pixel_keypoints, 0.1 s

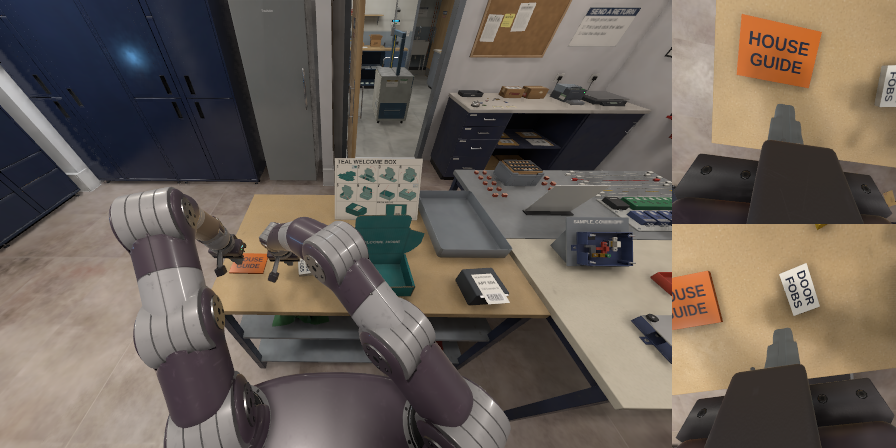R -163 132 797, 0 43 90, 100 1 0, 0. L -346 129 801, 0 51 86, 100 1 -1, 0. Base. Camera 1643, 0 -72 -69

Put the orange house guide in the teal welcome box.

R446537499 L389531500407552500399552500 B530547499
